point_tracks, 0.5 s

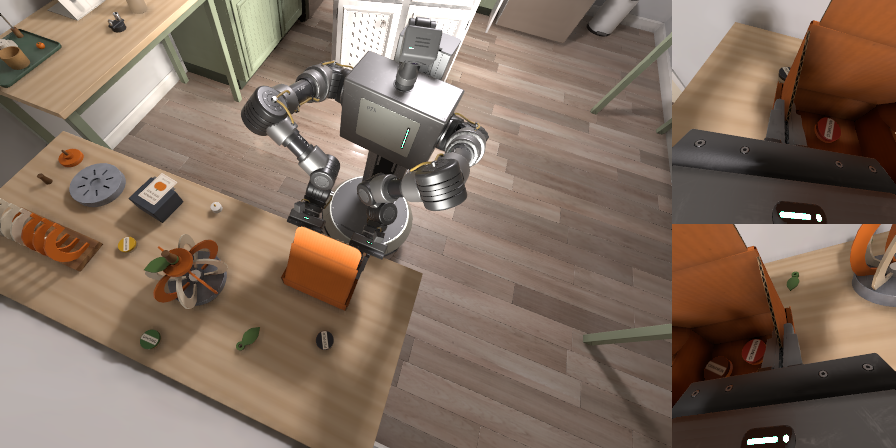R -127 82 949, -36 93 1, -93 -36 11, 2. L 63 156 924, -37 93 1, -92 -37 14, 2. Base. Camera 1017, 5 -43 -90
0: (308.4, 213.5, 0.948)
1: (298.1, 250.1, 0.948)
2: (291.8, 247.5, 0.950)
10: (370.0, 237.5, 0.923)
11: (352.1, 272.0, 0.925)
12: (358.7, 274.9, 0.922)
base: (0.000, 0.000, 0.000)

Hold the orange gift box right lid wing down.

0: (308.5, 213.9, 0.949)
1: (298.2, 250.4, 0.951)
2: (292.4, 248.1, 0.953)
10: (369.7, 237.6, 0.923)
11: (344.8, 269.1, 0.930)
12: (365.5, 277.9, 0.920)
